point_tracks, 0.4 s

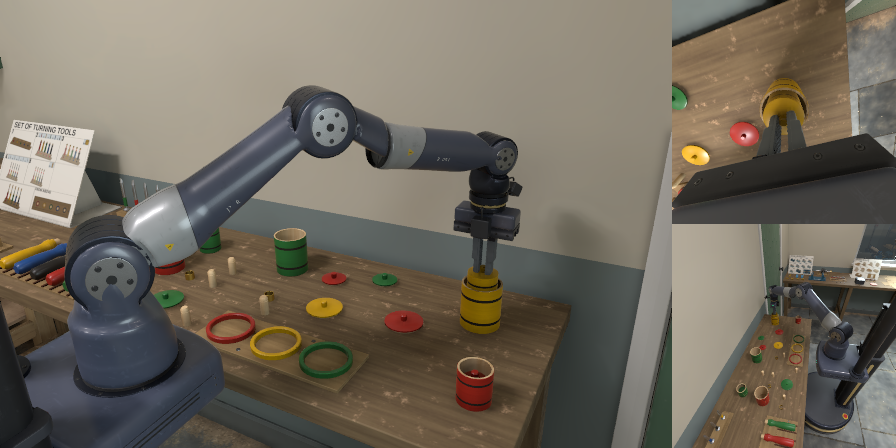R 283 82 1087, 3 92 39, 86 17 -48, 12. Base. Camera 1432, -4 -92 -38
0: (486.6, 207.2, 1.040)
1: (474.2, 263.7, 1.095)
2: (490.4, 267.1, 1.079)
base: (0.000, 0.000, 0.000)

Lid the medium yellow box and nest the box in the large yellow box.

0: (484.8, 226.1, 1.055)
1: (475.6, 281.5, 1.106)
2: (485.7, 283.8, 1.097)
